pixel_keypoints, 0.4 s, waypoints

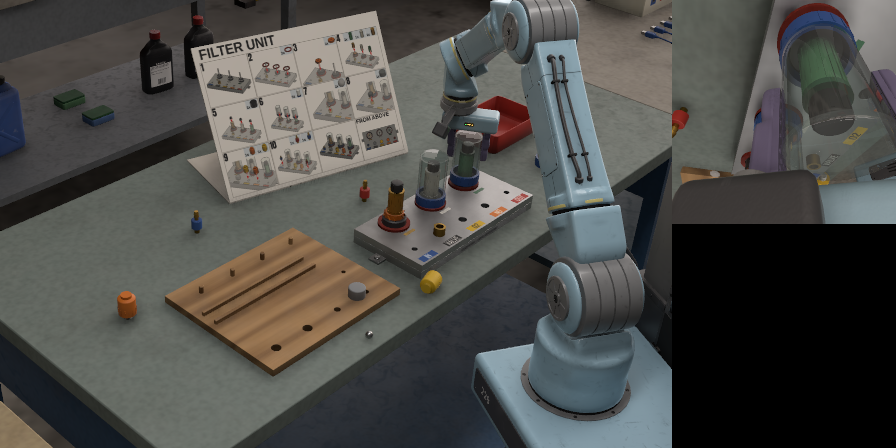R 227 -143 2003, -3 84 55, 97 15 -17, 52. Base. Camera 1918, 4 -84 -55

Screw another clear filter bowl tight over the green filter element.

R629299506615372515631394498 B500500500
